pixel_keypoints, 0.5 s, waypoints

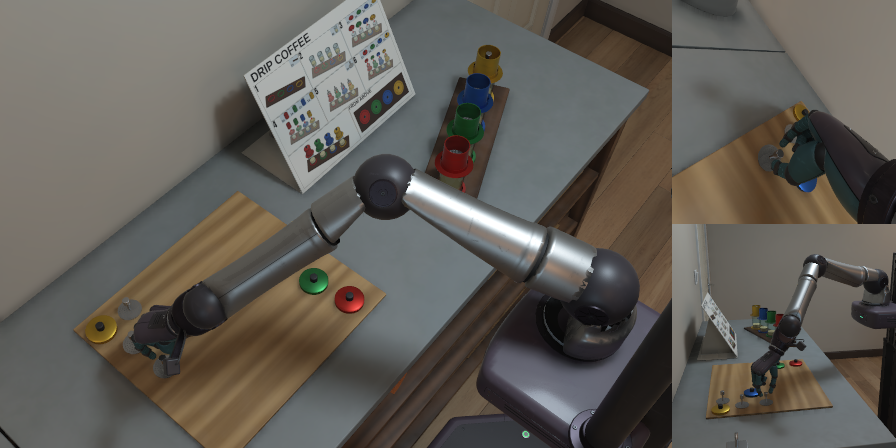R -322 244 1403, 0 60 80, -97 -20 15, 12, tips 15 27 124, 15 66 126, 6 44 74, -10 40 66, -21 39 59. Base. Camera 2180, 0 -60 -80

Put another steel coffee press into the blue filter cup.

R313649501331697501321694500t500509500i501488500m500501500r500500500l500500500 B500500500
